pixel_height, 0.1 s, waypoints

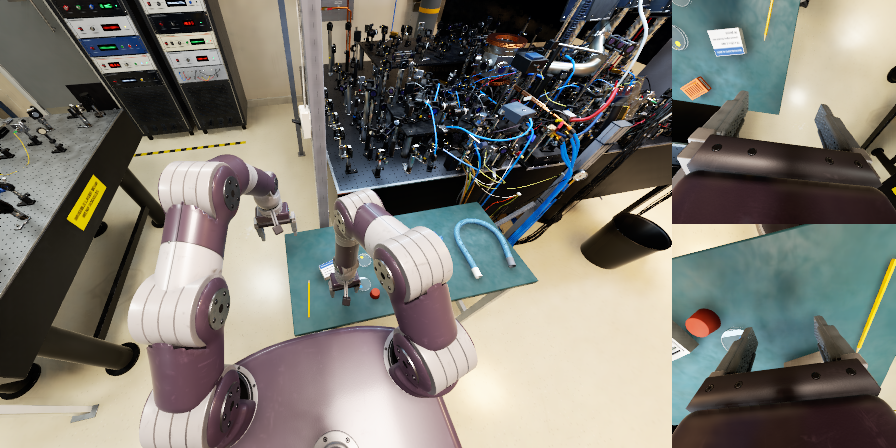R 31 873 351, 0 100 0, -98 0 -21, 80. L -189 656 463, 0 100 0, -98 0 -20, 94. Base. Camera 918, 0 79 61, 100 0 0

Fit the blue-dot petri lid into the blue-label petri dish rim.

R354282053500484500500 L279232262 B500500500
